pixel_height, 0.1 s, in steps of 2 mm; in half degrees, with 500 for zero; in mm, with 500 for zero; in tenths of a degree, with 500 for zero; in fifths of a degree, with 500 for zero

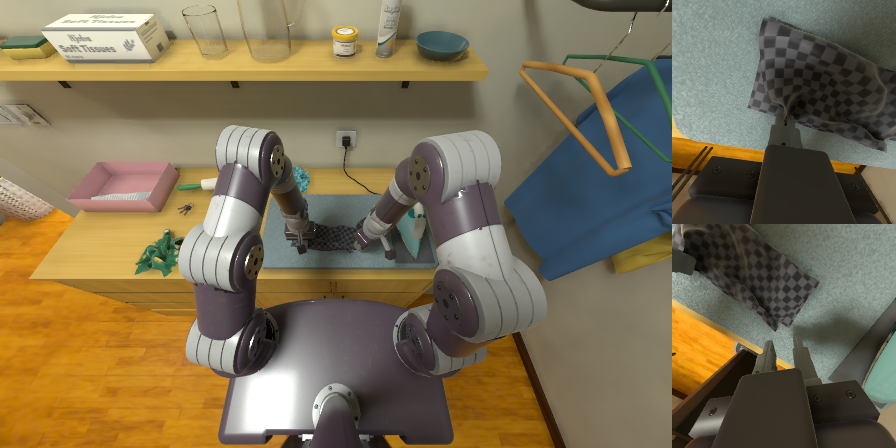R 88 678 356, -17 98 14, 76 4 65, 26. L -117 731 380, 0 100 0, 100 0 0, 2. Base. Head 0 57. Camera 1672, 0 84 54, 100 0 0

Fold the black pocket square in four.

R358244493506484504500 L303243470500500500498 B500500500
